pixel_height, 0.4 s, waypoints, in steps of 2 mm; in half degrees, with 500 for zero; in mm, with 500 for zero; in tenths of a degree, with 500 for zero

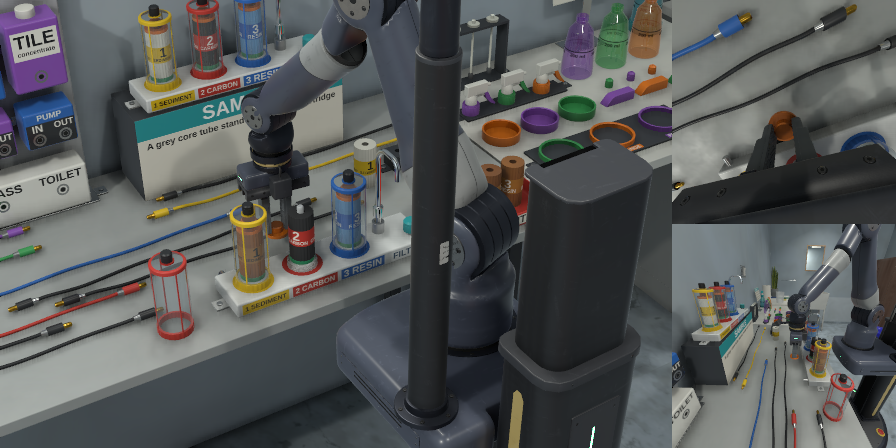R -122 1094 1552, 0 100 0, 92 0 40, 23. Base. Camera 1949, -1 58 82, 100 2 0

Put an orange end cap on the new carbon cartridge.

R288164503500492500477 B500500500
